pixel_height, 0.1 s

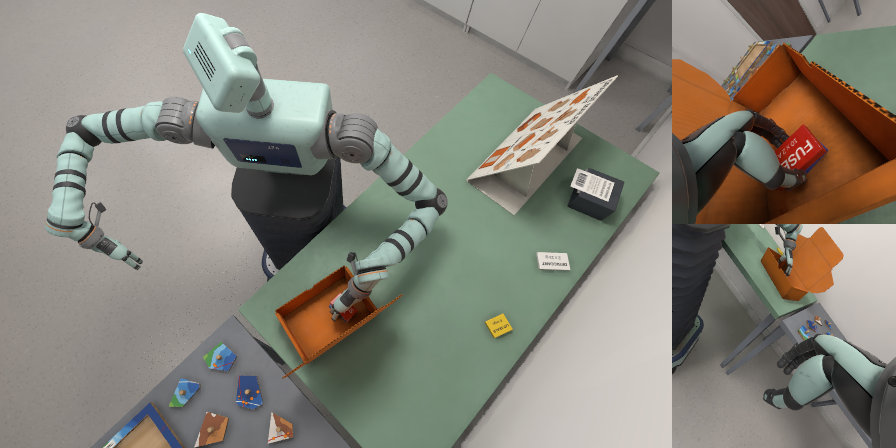R -635 1017 365, 0 100 0, 83 0 -55, 33, tips 12 17 104, 18 62 105, 3 62 105. L -27 1118 240, 0 100 1, 73 -1 69, 40, tips 12 -11 104, 18 -63 105, 3 -64 105. Base. Camera 1143, -4 91 41, 100 4 0

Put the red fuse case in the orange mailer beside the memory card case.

R131258126t499500499i500501500 L342306025500500500486t501500500i500501500m500501500 B500500500
